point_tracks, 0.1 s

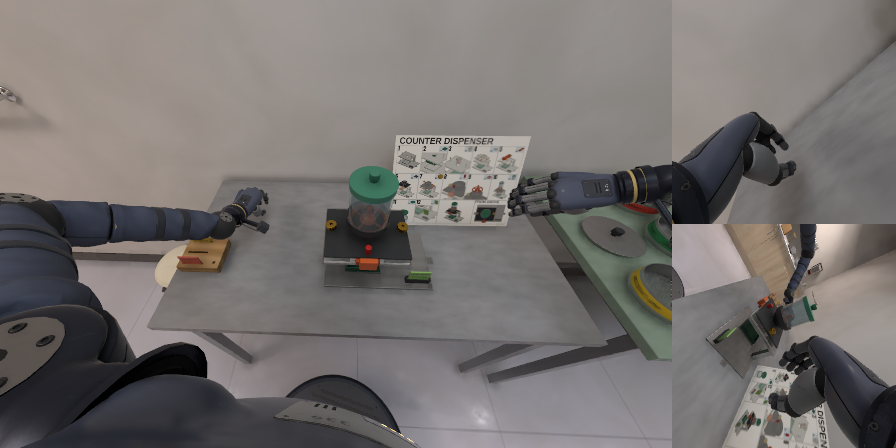R 426 -28 529, -22 21 95, -97 -9 -21, 44, tips 15 17 124, 21 76 126, 3 76 126, -13 77 122, -27 79 110. L -245 -60 807, 8 18 98, -20 97 -16, 9, tips 15 -30 125, 15 -64 125, 7 -44 74, -10 -40 66, -22 -39 60. Base. Head 17 50. Camera 656, 0 -64 -77
0: (592.3, 193.1, 0.414)
1: (536.3, 212.1, 0.535)
2: (513.1, 209.3, 0.522)
3: (0.015, 0.017, 0.124)
4: (0.021, 0.076, 0.126)
5: (0.003, 0.076, 0.126)
6: (-0.013, 0.077, 0.122)
7: (-0.027, 0.079, 0.110)
10: (248.3, 195.2, 0.689)
11: (262.6, 209.5, 0.804)
12: (264.7, 201.5, 0.809)
13: (0.015, -0.030, 0.125)
14: (0.015, -0.064, 0.125)
15: (0.007, -0.044, 0.074)
16: (-0.010, -0.040, 0.066)
17: (-0.022, -0.039, 0.060)
base: (0.000, 0.000, 0.000)
head: (0.295, 0.879)

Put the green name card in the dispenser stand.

done
